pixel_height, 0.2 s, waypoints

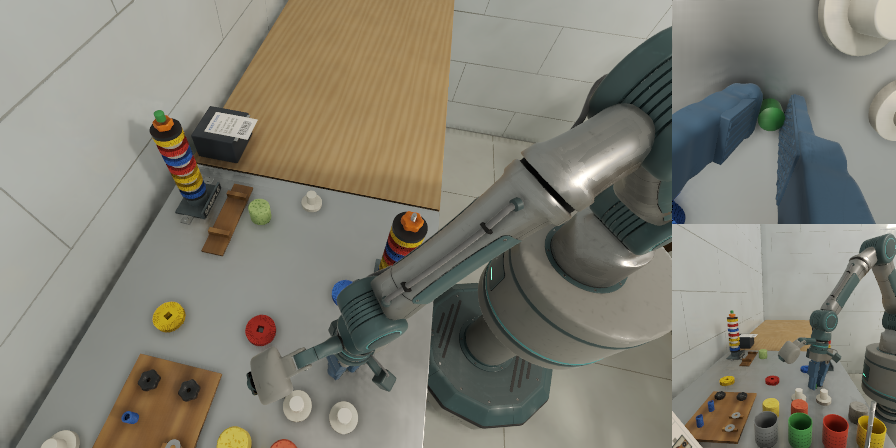R 31 701 146, -14 99 -7, -88 -16 -44, 16. Camera 714, 3 83 55, 100 -4 0

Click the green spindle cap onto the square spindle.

R337355063500500500484
